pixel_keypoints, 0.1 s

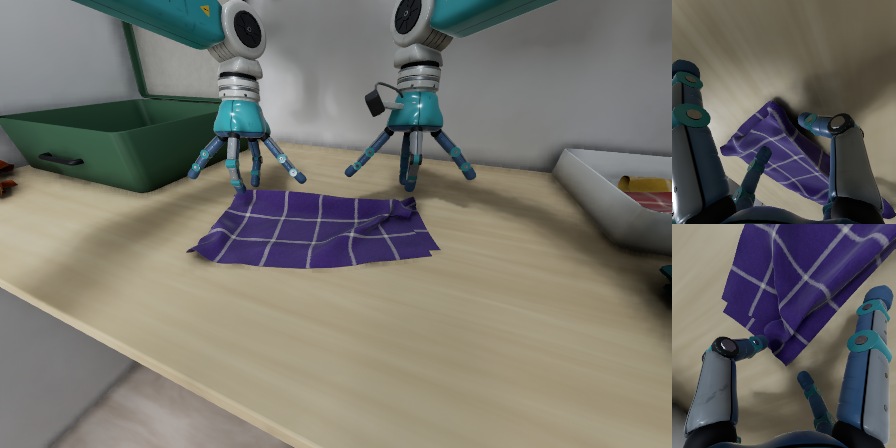R 116 -72 394, -2 94 33, 13 -32 94, 50, tips 0 -32 123, 95 0 110, 0 31 123, -96 0 108. L -152 -71 417, -2 95 31, 5 -31 95, 46, tips 0 30 123, 96 0 108, 0 -30 123, -93 0 111. Base. Head 4 34. Camera 1014, 0 -83 -56

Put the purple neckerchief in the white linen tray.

R580290455571425469567413482t500497500i502500498m500504500r500500500 L400304462416419474401427485t500500500i500500500r497500497
